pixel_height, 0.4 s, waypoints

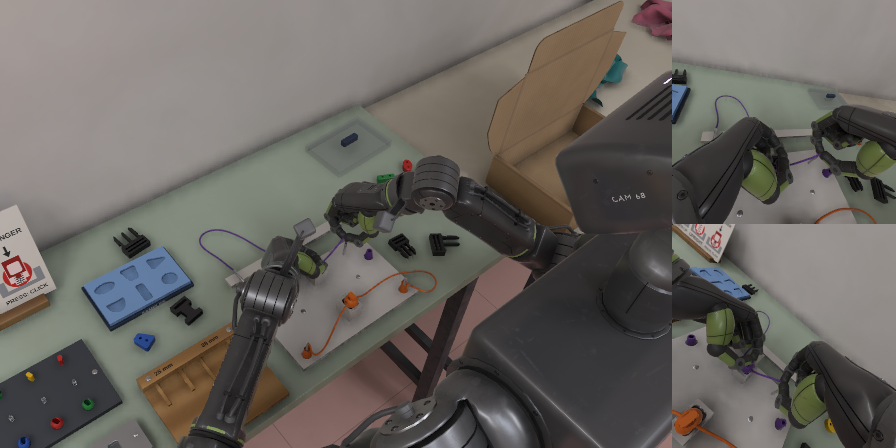R 78 837 730, -13 99 -4, -80 -8 60, 0, tips 17 39 107, 19 51 108, 7 45 63, -10 43 56, -22 42 51. L 34 849 692, 67 60 44, 64 -16 -75, 0, tips 18 -40 106, 19 -50 107, 6 -45 63, -10 -43 56, -22 -41 51. Base. Camera 901, 6 74 67, 100 -8 0

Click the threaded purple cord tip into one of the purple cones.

R355227085512472489501t501508495i502492495m500500501r500500500l500500500 L317259050500500500500t501493496i501506496m500500500r500500500l501500501 B500500500
